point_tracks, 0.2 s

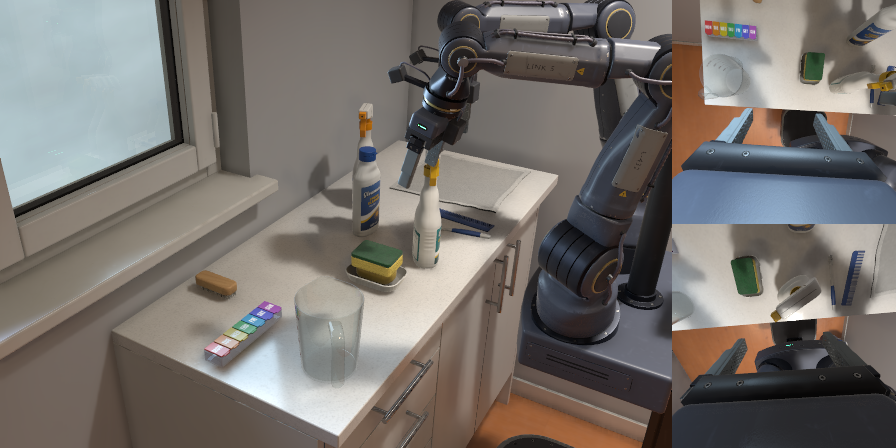R 230 -177 1384, 0 88 47, 53 -40 75, 110. L 142 -94 1183, -21 76 62, 55 -43 72, 88. Camera 813, 0 -88 -47
0: (454.9, 75.5, 1.327)
1: (436.3, 144.7, 1.335)
2: (462.9, 125.0, 1.432)
10: (439.7, 107.3, 1.109)
11: (432.3, 156.3, 1.221)
12: (403.2, 180.0, 1.144)

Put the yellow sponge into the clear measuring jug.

0: (454.8, 75.8, 1.327)
1: (436.2, 145.0, 1.335)
2: (462.7, 125.3, 1.433)
10: (446.5, 140.8, 1.138)
11: (428.7, 178.9, 1.257)
12: (401.2, 204.3, 1.179)
